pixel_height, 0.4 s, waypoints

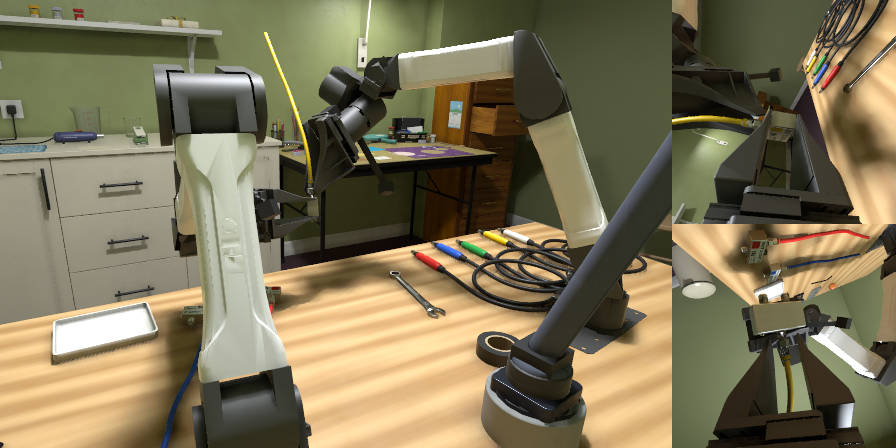R -31 182 755, -65 50 -57, 55 -20 -81, 28. L -38 207 717, 83 1 56, 10 98 -16, 27. Camera 363, 1 31 95, 100 -2 0

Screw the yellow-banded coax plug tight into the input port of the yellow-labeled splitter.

R313186183500500499481 L309208156500501500491
